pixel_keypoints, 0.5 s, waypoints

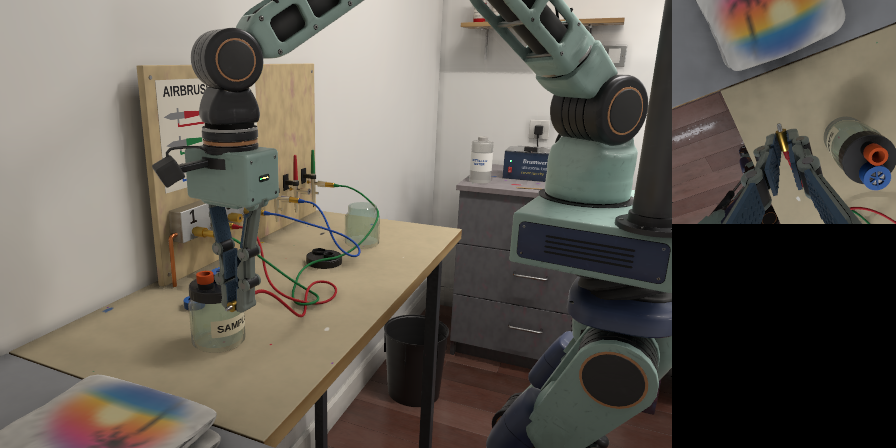R -123 86 689, -1 96 29, -85 -16 50, 11. Base. Camera 407, 0 -96 -29

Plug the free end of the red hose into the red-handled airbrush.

R421262583430400581421398576
